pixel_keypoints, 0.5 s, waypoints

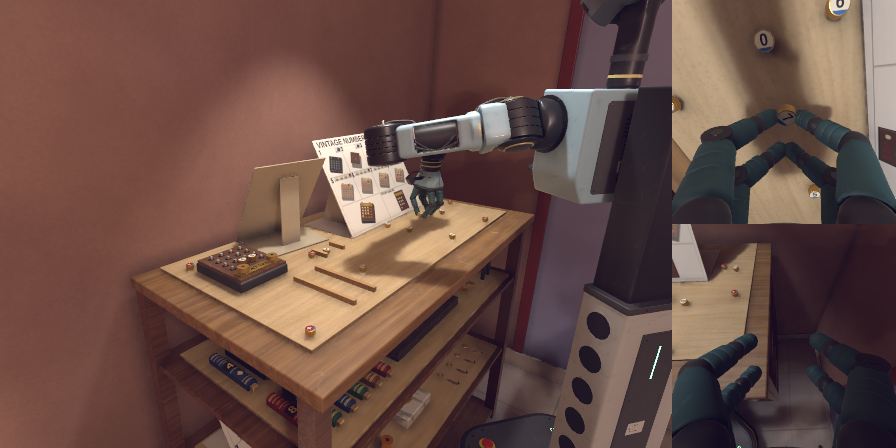R 699 -188 1366, -60 40 69, 66 -25 71, 49, tips 19 -32 131, 19 32 131, -19 32 131, -19 -32 131. L 279 -37 1227, -2 94 35, -54 -30 78, 13, tips 18 16 130, 19 -13 130, -19 -4 129, -19 7 129. Base. Camera 418, 0 -95 -33

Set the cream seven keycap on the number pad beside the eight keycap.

R734390500697420503702415498i500500500m500500500r500499500 L555431410544490408551493426t500489496i500518492m500514492r500486493 B500500500
